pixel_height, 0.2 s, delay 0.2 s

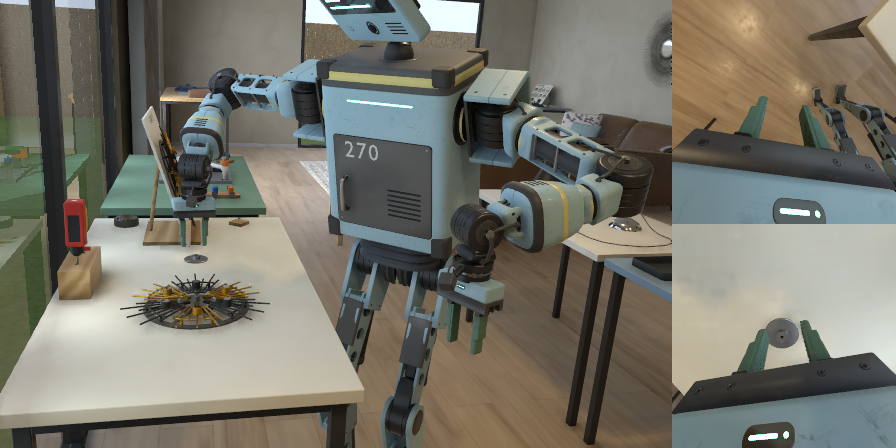R -364 532 1658, -1 100 -1, -93 -1 -36, 45. L 252 485 1017, 0 100 0, -60 0 80, 45. Base. Camera 598, 1 27 96, 100 -5 0

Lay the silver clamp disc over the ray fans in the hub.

R195238061501499500500 L463340112500500500500 B500500500
